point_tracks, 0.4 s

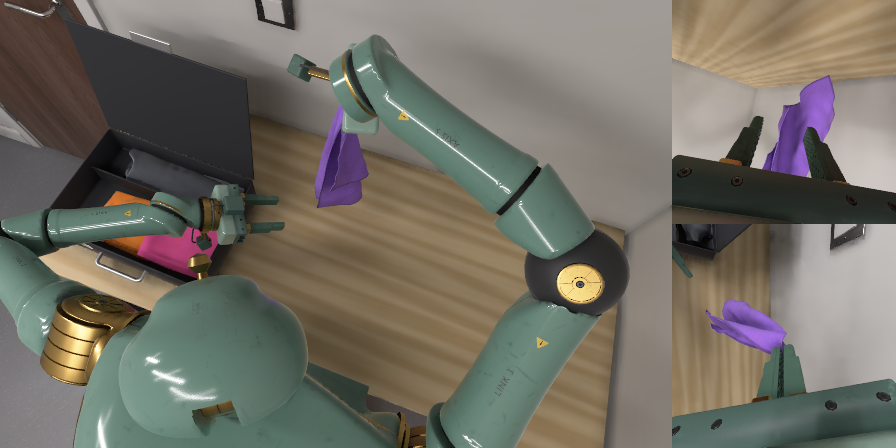R 34 -195 695, -2 -18 98, 7 -98 -18, 3. L -126 -22 926, 87 -3 49, -25 -88 40, 50. Base. Camera 1838, 2 -41 -91
0: (362.9, 88.3, 0.577)
1: (356.4, 104.7, 0.697)
2: (357.6, 89.6, 0.693)
10: (215.7, 213.6, 0.868)
11: (270.7, 197.9, 0.940)
12: (277.4, 227.3, 0.912)
base: (0.000, 0.000, 0.000)

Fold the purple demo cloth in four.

0: (362.9, 88.4, 0.577)
1: (356.5, 103.8, 0.697)
2: (357.5, 90.5, 0.693)
